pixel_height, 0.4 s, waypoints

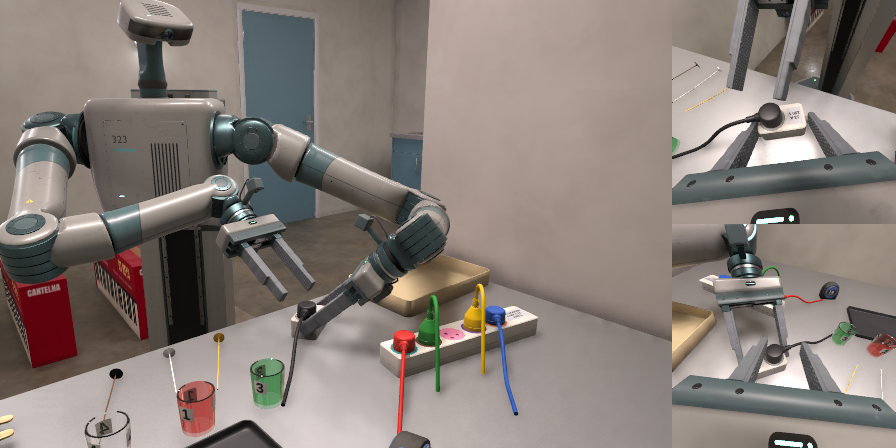R -75 343 841, 63 54 -56, -67 0 -75, 59. L -39 411 858, -72 67 20, 27 0 96, 86. Camera 438, 0 26 97, 100 0 0

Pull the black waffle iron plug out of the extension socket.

R296290089500501500497 L304320021499472500490
